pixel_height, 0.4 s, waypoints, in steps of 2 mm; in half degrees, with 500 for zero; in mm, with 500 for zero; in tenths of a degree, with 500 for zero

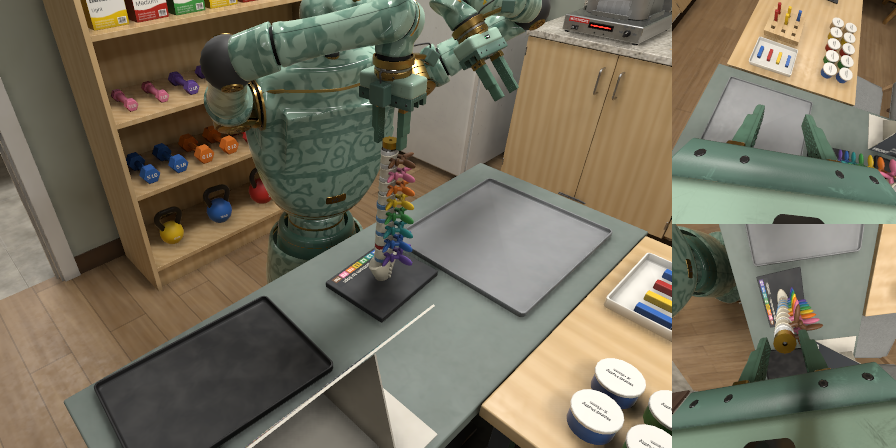R 95 403 831, 1 100 0, 75 -1 -67, 40. L 338 369 981, 51 73 -46, -67 0 -74, 53. Base. Camera 1503, -1 58 81, 100 1 0

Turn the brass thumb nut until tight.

R389138550499466500478 L503089567 B500500500
